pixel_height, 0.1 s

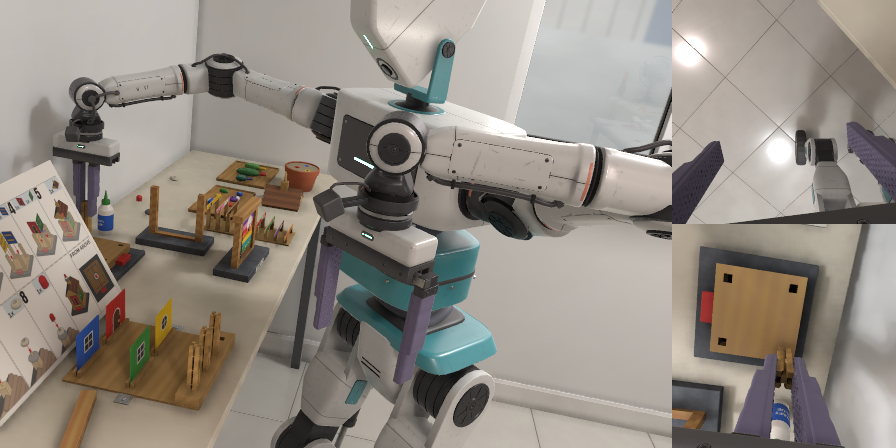R -480 571 1318, -1 100 0, -99 0 13, 15. L 94 421 671, 1 100 0, -70 1 71, 128. Base. Camera 675, 5 37 93, 99 -15 0

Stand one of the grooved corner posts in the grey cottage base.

R085210098500500500485 L360342254
